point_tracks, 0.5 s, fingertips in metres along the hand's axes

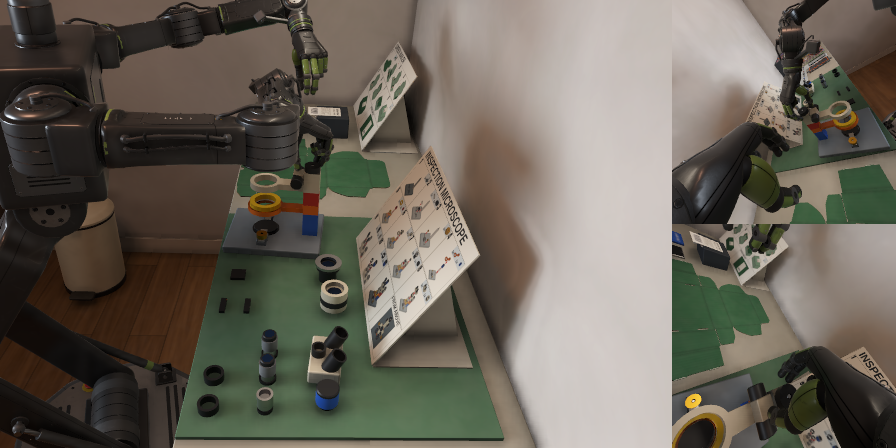R -63 -144 1261, -7 84 54, 78 -29 55, 43, tips 15 18 124, 23 75 125, 6 76 125, -10 41 65, -22 40 59. L -79 -352 1401, 1 92 39, -39 -36 85, 51, tips 15 -14 124, 24 -80 125, 6 -80 125, -10 -41 66, -21 -39 59. Base. Camera 778, 6 -84 -54
0: (309.9, 112.1, 1.196)
1: (296.7, 164.3, 1.244)
2: (318.5, 158.1, 1.278)
3 thumb: (0.015, 0.018, 0.124)
4 index: (0.023, 0.075, 0.125)
5 middle: (0.006, 0.076, 0.125)
6 ring: (-0.010, 0.041, 0.065)
7 little: (-0.022, 0.040, 0.059)
10: (303.0, 37.3, 1.354)
11: (299.9, 84.4, 1.431)
12: (309.2, 88.4, 1.371)
13 thumb: (0.015, -0.014, 0.124)
14 index: (0.024, -0.080, 0.125)
15 middle: (0.006, -0.080, 0.125)
16 ring: (-0.010, -0.041, 0.066)
17 little: (-0.021, -0.039, 0.059)
base: (0.000, 0.000, 0.000)

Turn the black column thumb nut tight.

0: (315.1, 115.2, 1.186)
1: (310.9, 171.0, 1.221)
2: (315.4, 159.6, 1.275)
4 index: (0.023, 0.076, 0.125)
10: (303.3, 37.4, 1.353)
11: (300.2, 84.5, 1.431)
12: (309.5, 88.5, 1.370)
15 middle: (0.006, -0.079, 0.125)
